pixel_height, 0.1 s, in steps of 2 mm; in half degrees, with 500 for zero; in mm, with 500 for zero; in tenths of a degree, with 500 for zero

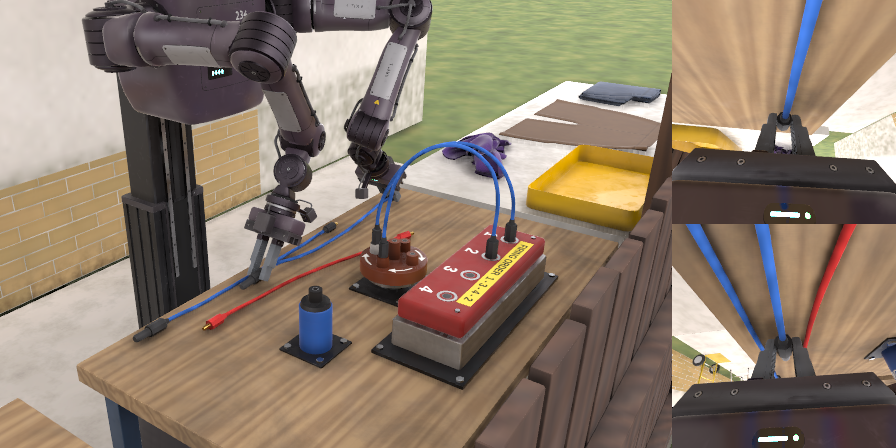R -147 644 1178, -31 83 -46, 80 -3 -60, 20. L 145 646 1589, 36 78 52, -83 1 56, 17. Base. Camera 1534, 0 42 91, 100 -1 0

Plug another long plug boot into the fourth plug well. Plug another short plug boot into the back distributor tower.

R262264454511504487480 L390189453485498508483
